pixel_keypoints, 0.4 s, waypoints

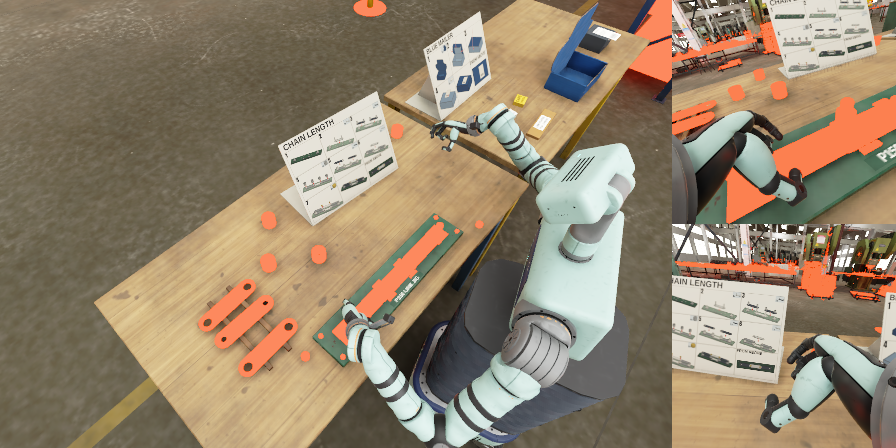R 331 -264 1259, -58 68 45, -46 -72 52, 32, tips 13 8 92, 13 70 92, 5 36 62. L 71 250 1078, 39 19 90, 72 55 -43, 32, tips 13 -10 92, 13 -71 97, 5 -38 53. Base. Camera 1916, 0 -59 -81

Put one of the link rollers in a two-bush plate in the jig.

R625336500604388498593371502t500499500i500500500m500500499 L507615442532625446515605451t500503500i500501496m500501508 B500500500
